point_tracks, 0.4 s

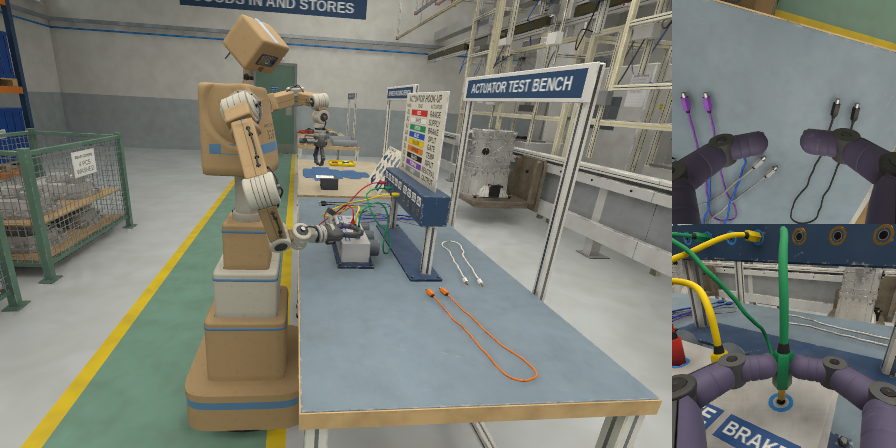R 84 18 1309, 86 -9 51, 51 31 -80, 7, tips 0 -13 130, 0 11 130. L -86 -289 1836, -5 95 31, -38 -31 87, 22, tips 0 19 130, 0 -19 131. Base. Camera 550, 5 -95 -32
0: (329.4, 231.7, 1.248)
1: (356.5, 226.9, 1.319)
2: (360.9, 229.4, 1.298)
3: (0.000, -0.013, 0.130)
4: (0.000, 0.011, 0.130)
10: (318.7, 140.4, 1.799)
11: (316.4, 164.2, 1.854)
12: (319.2, 165.7, 1.818)
13: (0.000, 0.019, 0.130)
14: (0.000, -0.019, 0.131)
base: (0.000, 0.000, 0.000)

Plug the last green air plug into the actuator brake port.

0: (329.2, 233.4, 1.250)
1: (356.9, 228.5, 1.319)
2: (360.1, 230.3, 1.303)
3: (0.000, -0.007, 0.126)
4: (0.000, 0.003, 0.126)
10: (318.8, 140.4, 1.799)
11: (316.4, 164.2, 1.854)
12: (319.2, 165.7, 1.818)
13: (0.000, 0.020, 0.130)
14: (0.000, -0.020, 0.131)
